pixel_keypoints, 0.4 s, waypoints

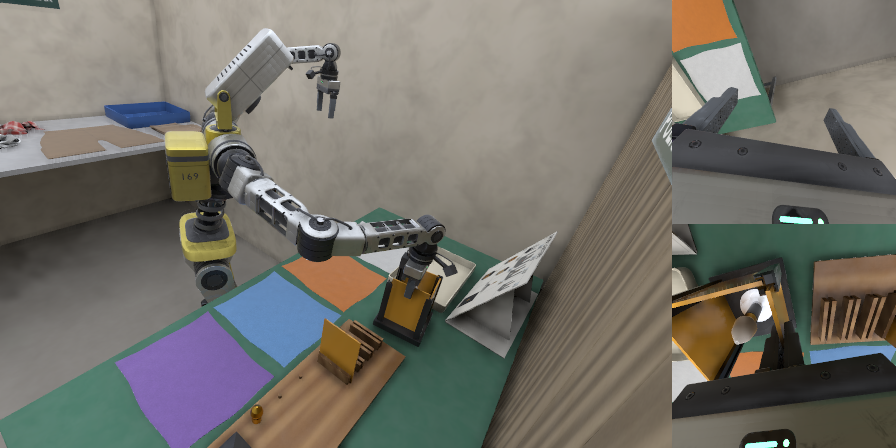R 205 193 936, -13 85 50, -49 39 -78, 3. L -43 -446 1321, -13 86 50, -41 -50 76, 110. Base. Camera 1596, 13 -86 -50

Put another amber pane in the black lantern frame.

R581554506572602502570607509 L492282500
